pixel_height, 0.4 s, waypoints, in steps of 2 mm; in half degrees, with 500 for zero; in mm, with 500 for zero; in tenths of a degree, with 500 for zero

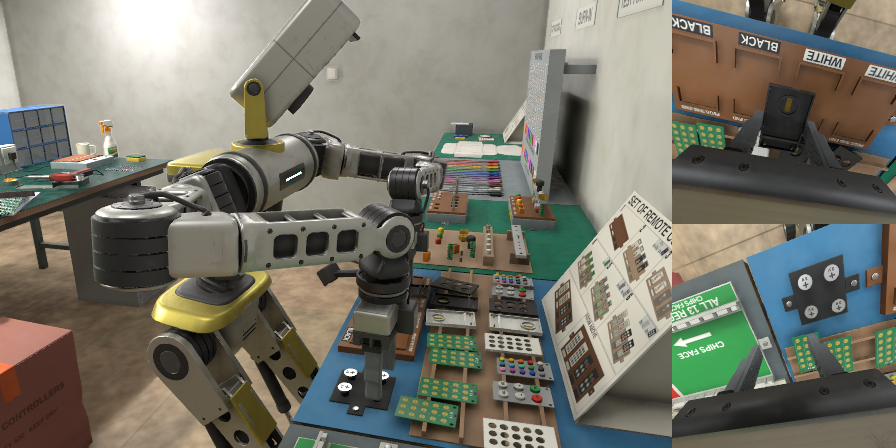R 57 416 619, 0 100 0, 34 0 94, 62. L 136 440 966, 2 100 -6, 27 5 96, 55. Base. Camera 1300, 0 30 95, 100 1 0

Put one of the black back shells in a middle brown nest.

L389303420498499500498 B500500500
